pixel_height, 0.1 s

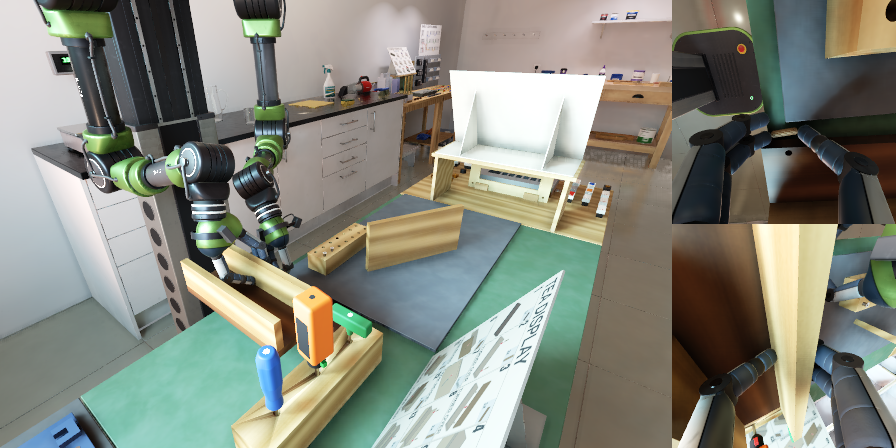R -171 417 592, 46 88 13, 56 -40 73, 13, tips 0 -16 145, 12 13 147, -12 15 147. L -154 517 738, 0 100 -1, 66 0 -75, 29, tips 0 24 145, 12 -25 146, -12 -21 147. Base. Camera 534, -1 46 89, 100 1 0

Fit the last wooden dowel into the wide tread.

R254272116500500500487t500505498i500495498m500494498 L277271015500500500496t500498500i500500499m500502500 B500500500
